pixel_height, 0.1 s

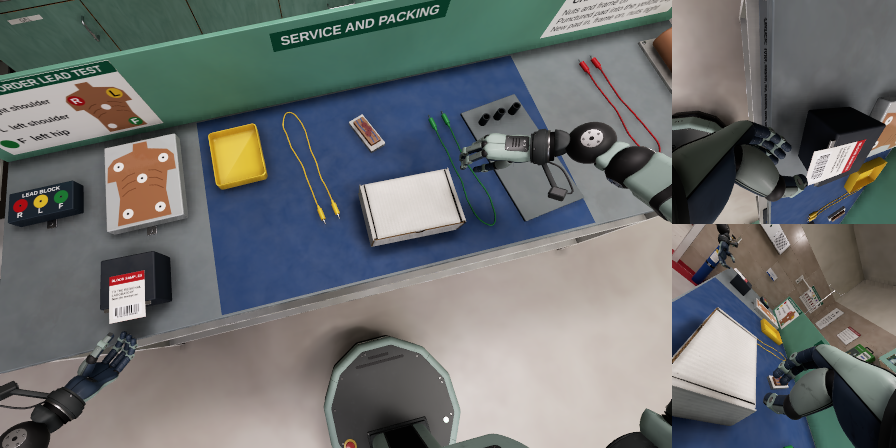R 279 630 324, -36 93 8, -90 -37 22, 20, tips 13 23 104, 20 56 105, 5 56 105, -8 34 55. L -472 708 -27, 40 0 91, 0 -100 0, 34, tips 12 -16 104, 17 -63 105, 3 -62 105, -10 -63 102. Base. Camera 779, -2 95 30, 100 2 0

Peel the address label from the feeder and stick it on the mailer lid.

R471165149500500500499t501499500i500501500m500500500r500500500 L117336072500500500501t500500500i500500500m500499500r500500500 B500500500
